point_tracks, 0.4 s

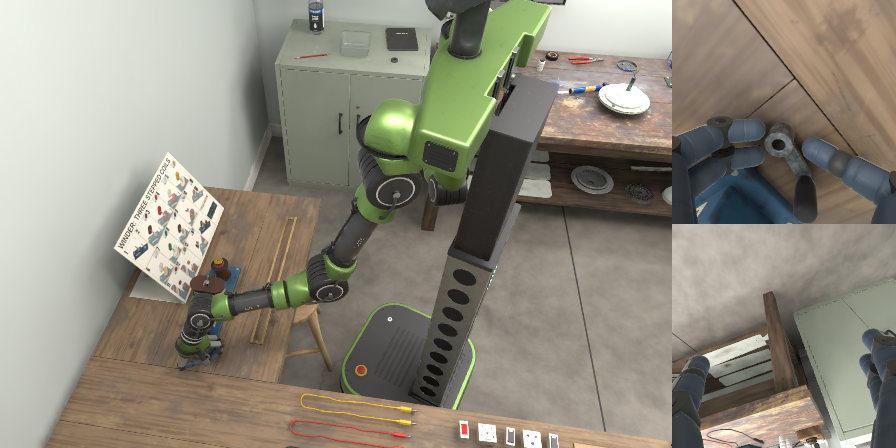R 367 -261 1976, 4 29 96, -92 -37 15, 126, tips 0 -75 146, 12 74 147, -12 74 147. L -383 400 1489, 12 59 80, -81 53 -27, 28, tips 0 23 129, 12 -22 130, -12 -22 130. Base. Camera 2175, -1 -65 -76
0: (433.1, 142.7, 1.861)
1: (446.4, 162.9, 1.964)
2: (411.2, 149.8, 1.987)
3: (0.000, -0.075, 0.146)
4: (0.012, 0.074, 0.147)
5: (-0.012, 0.074, 0.147)
10: (191.0, 342.2, 1.393)
11: (198.2, 363.3, 1.483)
12: (212.3, 353.7, 1.495)
13: (0.000, 0.023, 0.129)
14: (0.012, -0.022, 0.130)
15: (-0.012, -0.022, 0.130)
base: (0.000, 0.000, 0.000)

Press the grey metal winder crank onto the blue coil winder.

0: (433.1, 142.6, 1.861)
1: (446.4, 162.9, 1.964)
2: (411.2, 149.8, 1.987)
10: (191.9, 343.6, 1.400)
11: (198.8, 364.6, 1.489)
12: (212.9, 355.0, 1.502)
13: (0.000, 0.023, 0.130)
14: (0.012, -0.021, 0.131)
15: (-0.012, -0.022, 0.131)
